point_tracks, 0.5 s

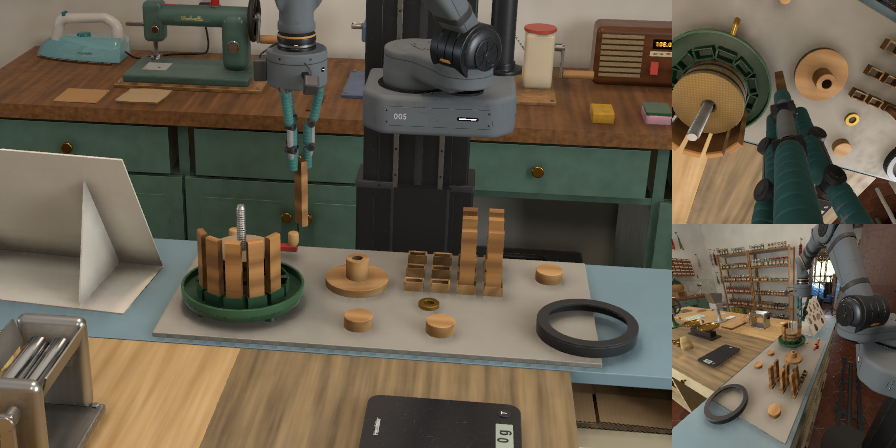R -65 -108 1918, 0 92 39, 51 -34 79, 14. Camera 894, 1 -92 -40
0: (296.4, 92.4, 1.870)
1: (291.8, 163.0, 1.904)
2: (302.6, 157.1, 1.931)

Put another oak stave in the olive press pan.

0: (242.6, 88.7, 1.842)
1: (237.5, 159.2, 1.881)
2: (251.8, 155.8, 1.897)
